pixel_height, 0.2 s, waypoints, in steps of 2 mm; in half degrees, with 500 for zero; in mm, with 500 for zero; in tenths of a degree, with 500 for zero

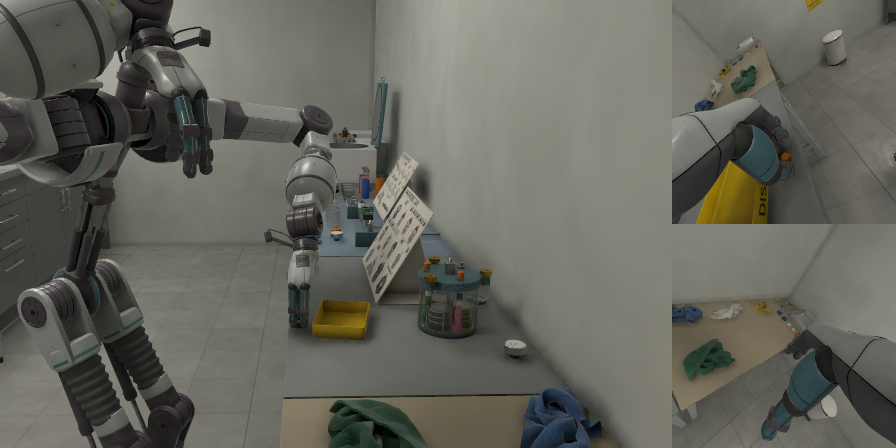R -230 119 902, 0 100 1, 51 1 -86, 119, tips 21 -14 152, 30 130 154, 6 130 155. L -88 590 1401, 0 100 -2, -10 2 100, 25, tips 22 -35 154, 34 -80 155, 9 -81 155. Base. Camera 1417, 0 24 97, 100 -1 0

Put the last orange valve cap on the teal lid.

R184156649t500500500i500500500m500500500 L298319410500500500499t500500500i500500500m500500500 B500500500
